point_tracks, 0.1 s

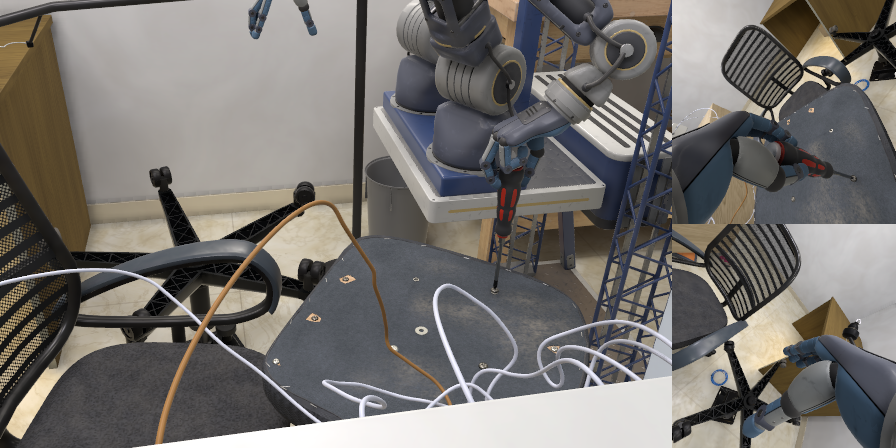R -91 -337 1220, 0 86 51, -98 9 -16, 81, tips 13 -10 103, 18 89 104, 3 90 105, -11 90 102. L 238 -62 959, -5 86 50, 100 2 6, 21, tips 14 -20 104, 21 -52 105, 7 -55 105, -8 -36 47. Camera 1289, 1 -86 -51
0: (280.6, -41.9, 1.158)
1: (311.5, 29.0, 1.228)
2: (254.3, 31.6, 1.212)
3: (0.013, -0.010, 0.103)
4: (0.018, 0.089, 0.104)
5: (0.003, 0.090, 0.105)
6: (-0.011, 0.090, 0.102)
10: (523.6, 94.4, 0.899)
11: (522.1, 178.0, 0.960)
12: (493.0, 177.3, 0.958)
13: (0.014, -0.020, 0.104)
14: (0.021, -0.052, 0.105)
15: (0.007, -0.055, 0.105)
16: (-0.008, -0.036, 0.047)

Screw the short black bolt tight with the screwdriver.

0: (280.6, -41.7, 1.159)
1: (311.4, 29.2, 1.228)
2: (254.2, 31.7, 1.213)
10: (522.9, 94.0, 0.899)
11: (514.4, 176.4, 0.963)
12: (500.4, 179.6, 0.952)
13: (0.013, -0.042, 0.097)
14: (0.020, -0.050, 0.104)
15: (0.005, -0.038, 0.097)
